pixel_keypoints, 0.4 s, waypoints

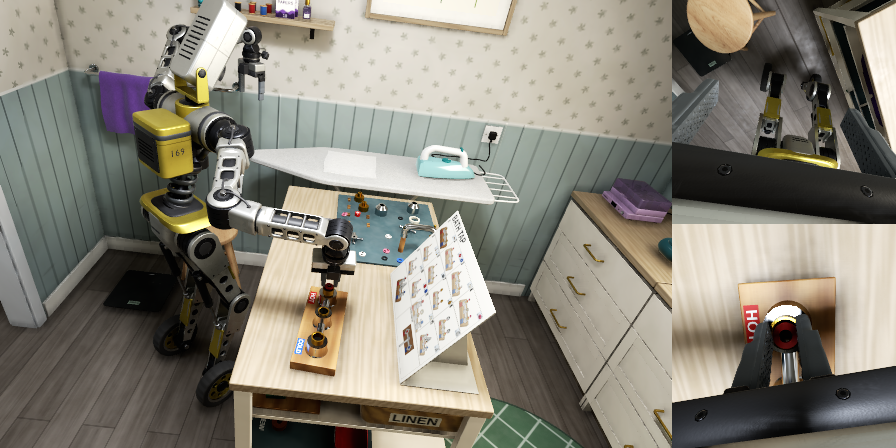R -17 158 1169, -12 64 76, 99 8 8, 22. L -333 -515 1671, -11 84 53, 72 44 -54, 110. Base. Camera 852, 11 -84 -53

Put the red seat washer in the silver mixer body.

R498548502482586502502587503 L415256500
